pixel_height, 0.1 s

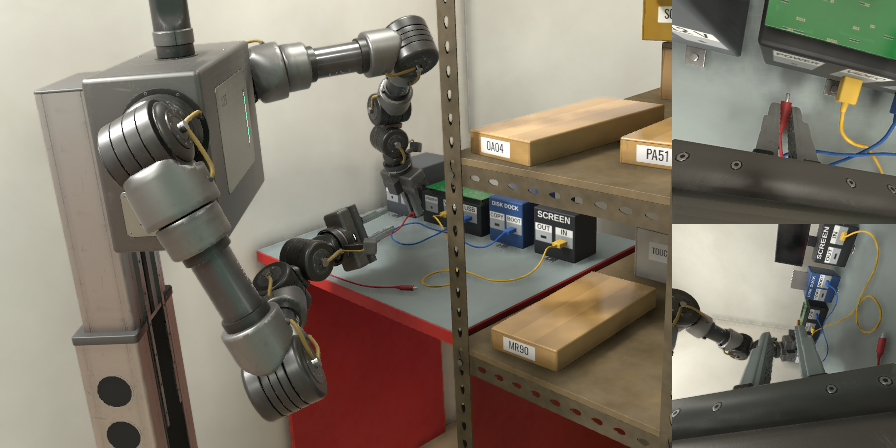R 45 509 1471, 69 -2 73, 29 93 -24, 26. L 141 644 1929, 27 94 22, 62 1 -78, 10. Base. Camera 698, -3 32 95, 100 9 0

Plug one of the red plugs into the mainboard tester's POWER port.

R383221188500500500500 L414209054500500500490 B500500500
